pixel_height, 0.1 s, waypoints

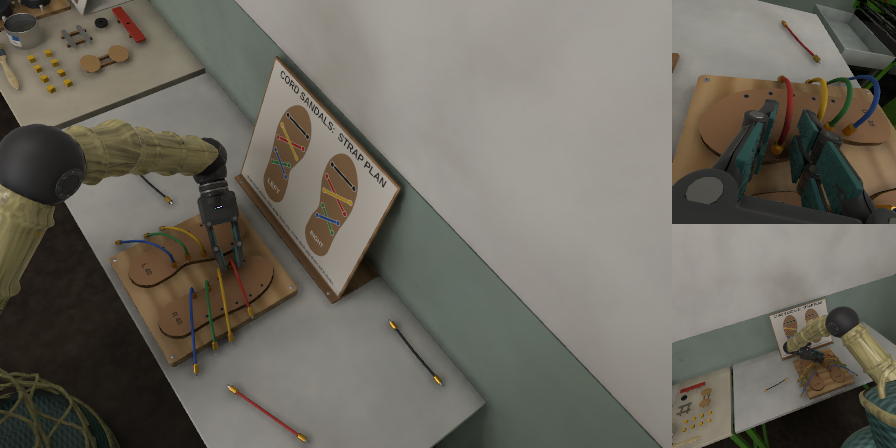R -140 1137 673, 26 56 -79, -95 0 -32, 25. Base. Camera 1206, 7 82 57, 100 -8 0

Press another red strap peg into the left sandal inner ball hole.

R226245091501500500500 B500500500
